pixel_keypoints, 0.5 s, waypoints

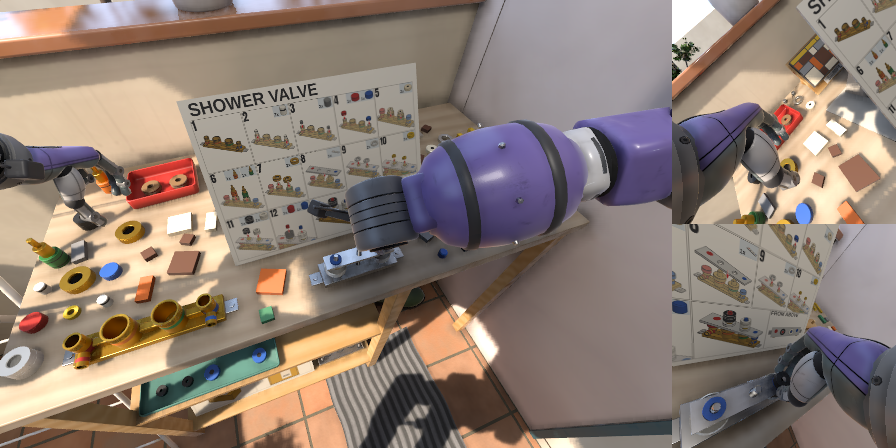R 84 32 516, 0 61 79, 47 -69 54, 16, tips 8 30 123, 25 59 124, 6 63 125, -10 41 57. L -378 -35 467, 0 62 78, 1 78 -62, 52, tips 15 -13 124, 23 -80 125, 6 -80 126, -10 -40 66. Base. Head 0 52. Camera 487, 0 -62 -78

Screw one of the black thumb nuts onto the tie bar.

R554457499543531506546518493t511516496i498494497m500490496r500502499 L217376498262494495285443502t500500500m500501500r500500500 B500500500
